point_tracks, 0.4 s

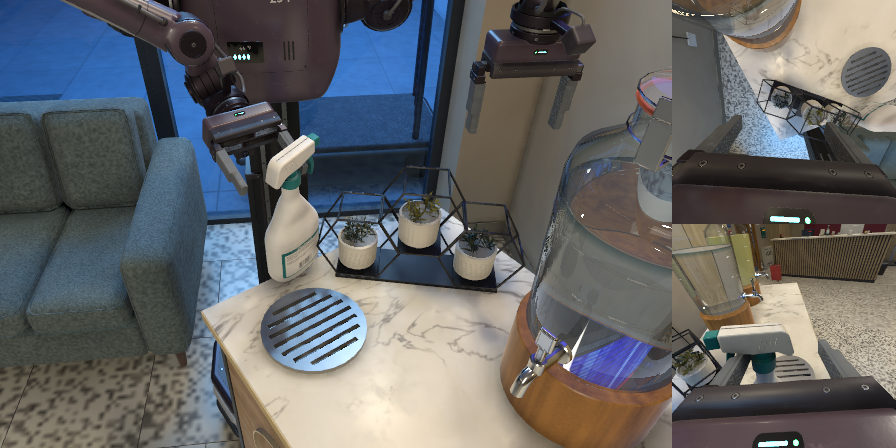R -95 -73 772, 53 76 -39, -82 34 -45, 90. L 248 -144 730, -1 78 63, -99 6 -9, 110. Camera 680, 0 -78 -63
0: (233.8, 118.3, 0.819)
1: (302.3, 162.8, 0.797)
2: (236.8, 185.3, 0.748)
10: (534.5, 33.3, 0.655)
11: (468.0, 122.0, 0.725)
12: (557.9, 117.6, 0.736)

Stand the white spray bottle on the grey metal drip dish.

0: (231.0, 118.2, 0.815)
1: (300.0, 162.6, 0.792)
2: (234.0, 185.7, 0.744)
10: (534.3, 32.9, 0.655)
11: (468.0, 121.6, 0.725)
12: (557.9, 117.2, 0.737)
